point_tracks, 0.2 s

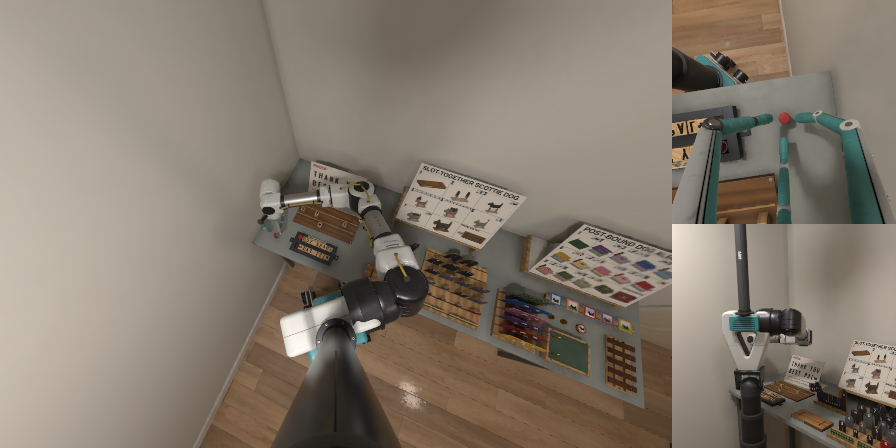R -305 35 1149, -14 58 81, -49 -75 45, 39, tips 0 -26 199, 23 13 200, -22 12 199. Base. Camera 1143, 0 -36 -93
0: (272.8, 215.8, 1.052)
1: (277.0, 234.5, 1.136)
2: (272.6, 225.6, 1.162)
3: (0.000, -0.026, 0.199)
4: (0.023, 0.013, 0.200)
5: (-0.022, 0.012, 0.199)
base: (0.000, 0.000, 0.000)

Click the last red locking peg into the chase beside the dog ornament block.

0: (266.9, 222.4, 1.032)
1: (275.5, 236.5, 1.133)
2: (271.1, 226.6, 1.153)
4: (0.022, 0.012, 0.200)
5: (-0.022, 0.013, 0.199)
